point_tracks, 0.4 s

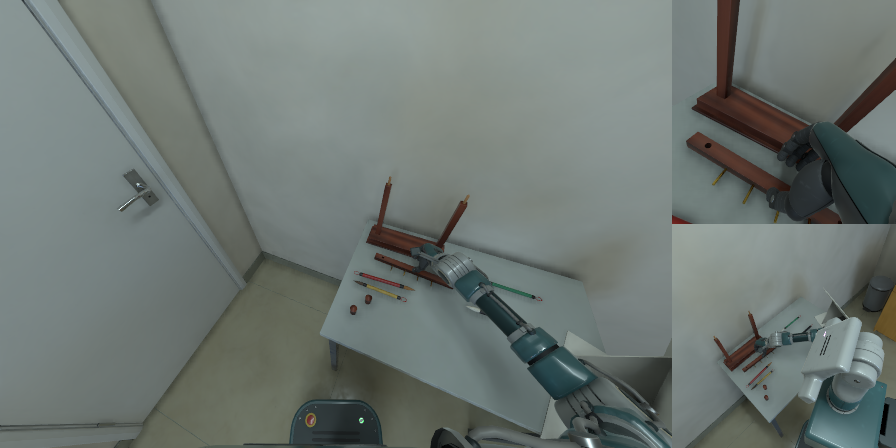R 285 139 793, -23 54 81, 36 -73 58, 36, tips 15 22 124, 21 72 126, 4 72 126, -13 73 122, -28 75 109. Base. Camera 745, 0 -66 -75
0: (435.6, 246.9, 0.695)
1: (414.2, 268.9, 0.776)
2: (416.6, 255.8, 0.809)
3: (0.015, 0.022, 0.124)
4: (0.021, 0.072, 0.126)
5: (0.004, 0.072, 0.126)
6: (-0.013, 0.073, 0.122)
7: (-0.028, 0.075, 0.109)
base: (0.000, 0.000, 0.000)

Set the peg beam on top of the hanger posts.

0: (433.9, 248.8, 0.703)
1: (413.6, 270.6, 0.784)
2: (416.0, 257.5, 0.817)
3: (0.015, 0.021, 0.125)
5: (0.004, 0.073, 0.125)
6: (-0.013, 0.073, 0.121)
7: (-0.028, 0.074, 0.109)
